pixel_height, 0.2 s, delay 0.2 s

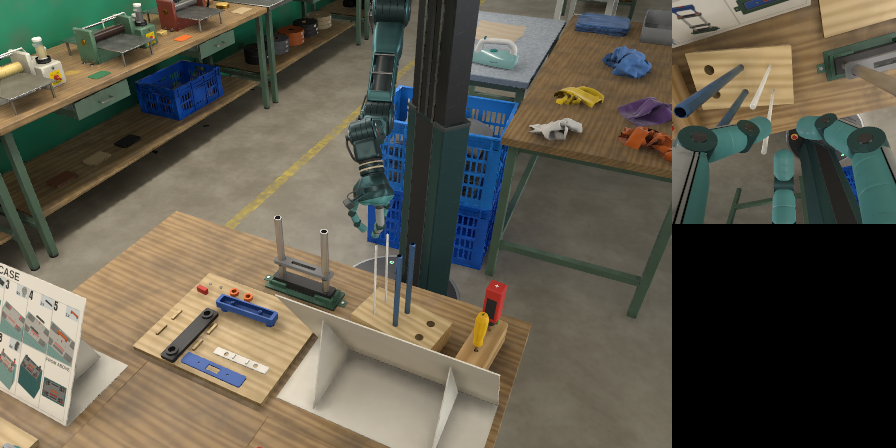R 79 835 1137, 0 100 1, -31 -1 95, 26, tips 0 -21 152, 19 11 152, -18 11 152. Base. Camera 1166, -1 59 81, 100 2 0

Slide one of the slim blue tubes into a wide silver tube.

R402234331500504500501t500500500i500500499m500500500 B500500500
